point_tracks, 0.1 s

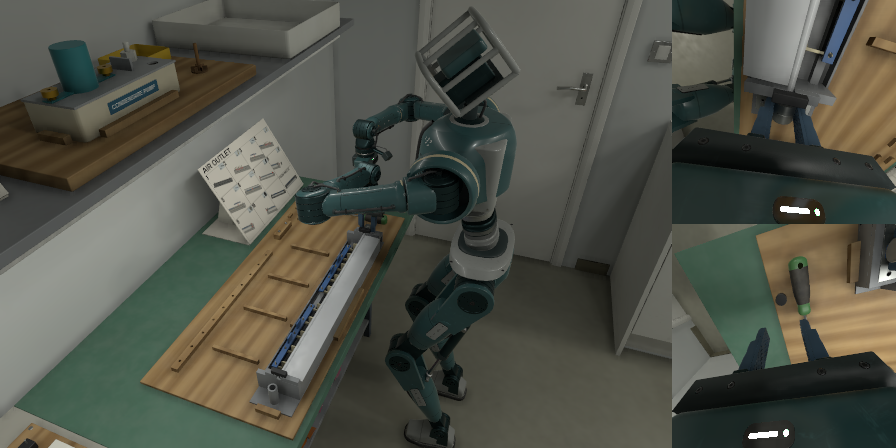R 110 -134 1705, 9 82 56, -38 55 -74, 44. L 102 17 1589, 3 81 58, -93 -20 32, 27. Base. Camera 1828, -3 -82 -58
0: (364.9, 153.3, 1.637)
1: (369.9, 180.0, 1.728)
2: (363.7, 189.1, 1.681)
10: (366.8, 196.9, 1.519)
11: (359.6, 226.8, 1.596)
12: (373.4, 229.7, 1.581)
base: (0.000, 0.000, 0.000)

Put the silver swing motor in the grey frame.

10: (366.5, 197.1, 1.518)
11: (363.2, 227.9, 1.591)
12: (369.1, 229.1, 1.584)
